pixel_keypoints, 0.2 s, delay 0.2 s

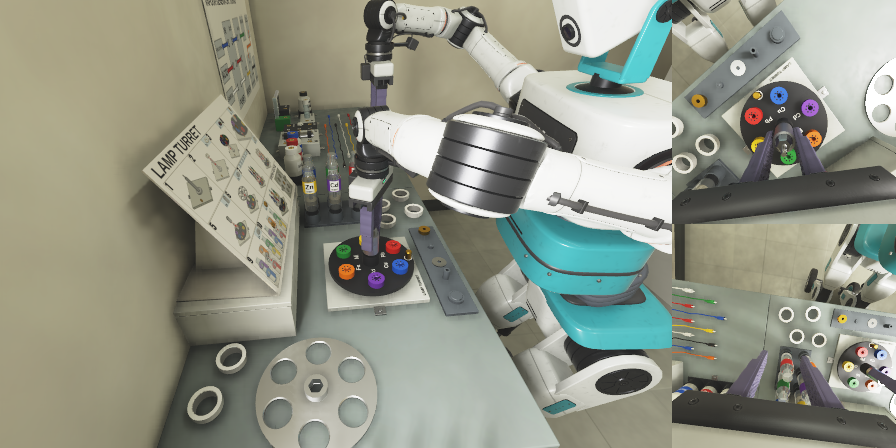R 115 -274 892, 5 81 58, 8 58 -81, 60. L 78 34 719, 5 81 58, -43 54 -72, 35. Base. Camera 547, -5 -81 -58

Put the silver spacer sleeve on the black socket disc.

R541283500 L535455504528538496539511511 B500500500
